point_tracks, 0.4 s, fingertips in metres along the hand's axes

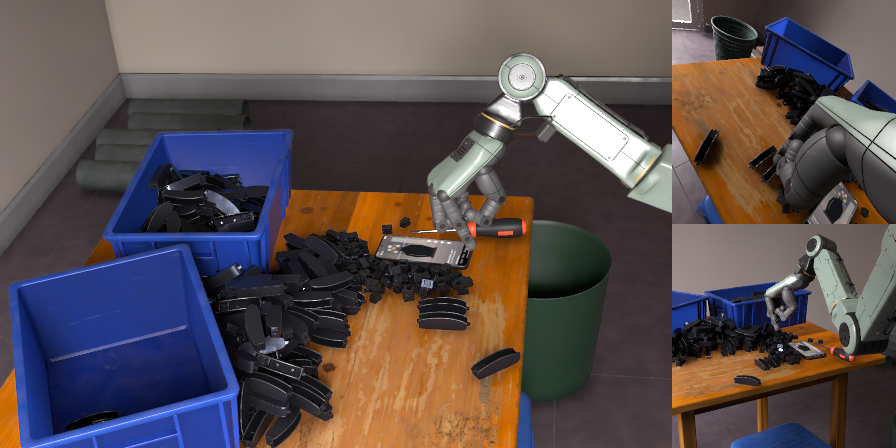R 208 24 1636, 18 90 40, -95 26 -15, 0, tips 28 53 97, 23 57 149, 7 53 90, -13 48 80. Camera 1058, -8 -84 -54
0: (458.6, 167.3, 1.589)
1: (475.1, 236.9, 1.638)
2: (463.0, 240.3, 1.635)
3 thumb: (0.028, 0.053, 0.097)
4 index: (0.023, 0.057, 0.149)
5 middle: (0.007, 0.053, 0.090)
6 ring: (-0.013, 0.048, 0.080)

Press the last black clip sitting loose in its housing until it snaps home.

done
